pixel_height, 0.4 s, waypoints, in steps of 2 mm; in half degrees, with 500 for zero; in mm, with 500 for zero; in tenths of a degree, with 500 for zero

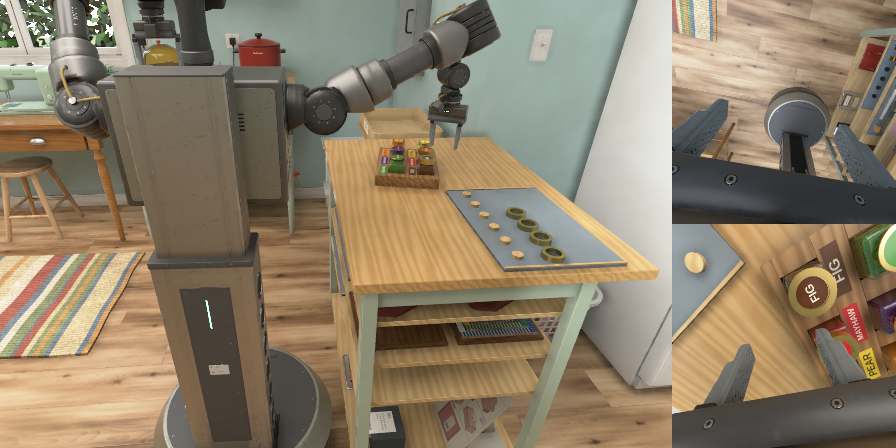R 341 423 1273, 0 100 1, -92 0 40, 64. L -548 208 1400, 0 100 0, 100 0 6, 110. Base. Camera 1390, 0 49 87, 100 -1 0

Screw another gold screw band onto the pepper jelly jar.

R472160474499442499500 L161062591 B500500500
